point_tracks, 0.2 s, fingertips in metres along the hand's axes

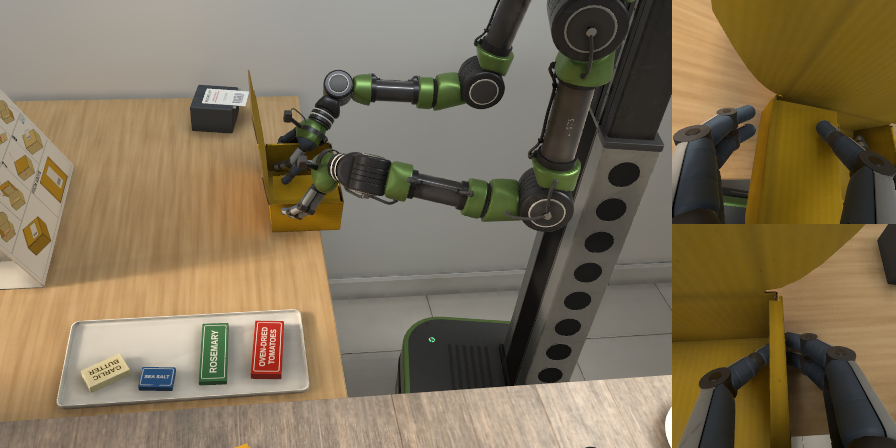R -146 -154 1844, -72 56 41, -14 -69 71, 4, tips 0 -15 143, 12 7 145, -12 5 145. L -103 -61 1631, -72 43 54, -12 -85 52, 67, tips 0 45 146, 12 -39 147, -12 -39 147. Base. Camera 1096, 5 -77 -64
0: (310.3, 131.3, 1.795)
1: (276.5, 164.0, 1.835)
2: (275.7, 157.9, 1.852)
3 thumb: (0.000, -0.015, 0.143)
4 index: (0.012, 0.007, 0.145)
5 middle: (-0.012, 0.005, 0.145)
10: (327.5, 169.4, 1.567)
11: (286.5, 178.9, 1.654)
12: (290.0, 211.8, 1.609)
13 thumb: (0.000, 0.045, 0.146)
14 index: (0.012, -0.039, 0.147)
15 middle: (-0.012, -0.039, 0.147)
base: (0.000, 0.000, 0.000)

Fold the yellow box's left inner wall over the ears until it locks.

0: (311.7, 135.6, 1.803)
1: (276.2, 166.3, 1.841)
2: (275.5, 161.2, 1.855)
3 thumb: (0.000, 0.001, 0.136)
4 index: (0.012, -0.005, 0.139)
5 middle: (-0.012, -0.006, 0.139)
10: (326.5, 172.4, 1.579)
11: (285.6, 180.8, 1.666)
12: (289.0, 214.0, 1.622)
